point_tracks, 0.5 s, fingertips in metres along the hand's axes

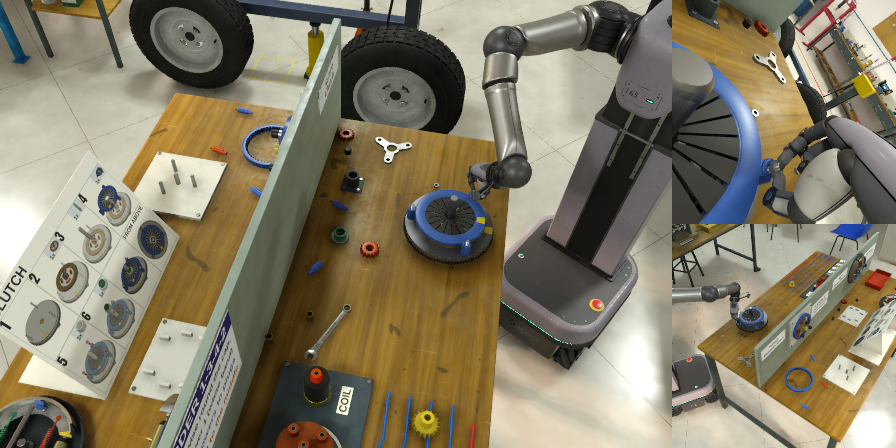R 344 -80 1566, -2 59 81, -32 -77 55, 3, tips 12 27 90, 16 47 91, 6 38 53, -8 35 48. Base. Camera 1244, 0 -63 -78
0: (483.5, 158.3, 1.469)
1: (475.6, 194.1, 1.560)
2: (471.6, 187.4, 1.572)
3 thumb: (0.012, 0.027, 0.090)
4 index: (0.016, 0.047, 0.091)
5 middle: (0.006, 0.038, 0.053)
6 ring: (-0.008, 0.035, 0.048)
base: (0.000, 0.000, 0.000)

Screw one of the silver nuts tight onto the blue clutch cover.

0: (480.9, 159.2, 1.467)
1: (470.9, 194.3, 1.559)
2: (476.5, 190.3, 1.566)
3 thumb: (0.016, 0.034, 0.088)
4 index: (0.017, 0.042, 0.089)
6 ring: (-0.008, 0.036, 0.047)
base: (0.000, 0.000, -0.001)
